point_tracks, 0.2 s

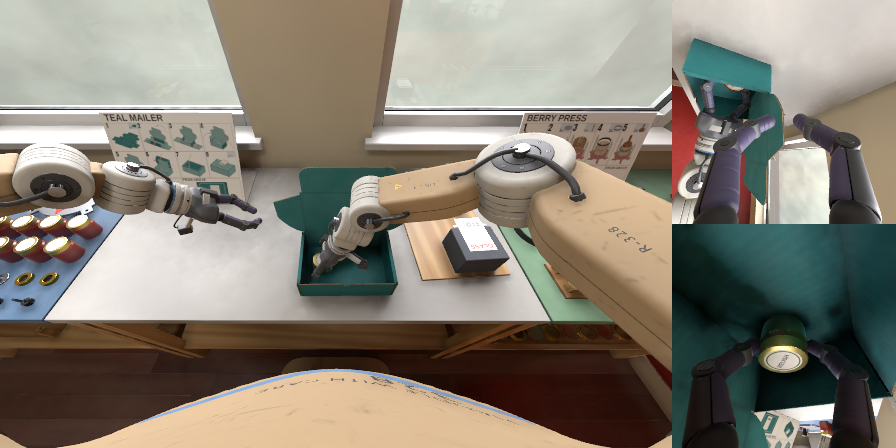R -36 110 636, -31 44 84, -49 68 -54, 52, tips 0 -35 146, 0 33 147. L -202 -21 551, 61 16 78, -51 -68 54, 21, tips 0 19 146, 0 -18 147. Base. Head 0 52. Camera 1403, 0 -62 -79
0: (335.2, 246.7, 0.535)
1: (328.6, 252.3, 0.656)
2: (315.4, 271.8, 0.617)
3: (0.000, -0.035, 0.146)
4: (0.000, 0.033, 0.147)
10: (200.3, 203.3, 0.458)
11: (250.3, 209.0, 0.562)
12: (255.4, 219.9, 0.540)
13: (0.000, 0.019, 0.146)
14: (0.000, -0.018, 0.147)
base: (0.000, 0.000, 0.000)
head: (0.001, 0.901)

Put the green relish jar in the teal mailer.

0: (335.1, 247.2, 0.537)
1: (329.4, 251.6, 0.660)
2: (314.7, 273.4, 0.617)
3: (0.000, -0.040, 0.146)
4: (0.000, 0.038, 0.147)
10: (200.4, 203.1, 0.458)
11: (250.4, 208.9, 0.562)
12: (255.5, 219.8, 0.541)
14: (0.000, -0.019, 0.147)
head: (0.004, 0.899)
